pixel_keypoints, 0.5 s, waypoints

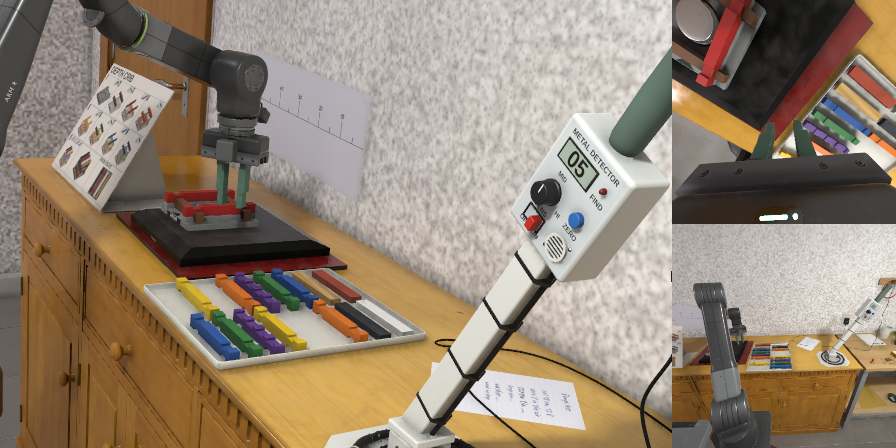R -187 -44 1632, -10 96 28, 94 18 -30, 26. Base. Camera 559, 10 -96 -27

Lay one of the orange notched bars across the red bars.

R407402444388504437415505452 B501501500
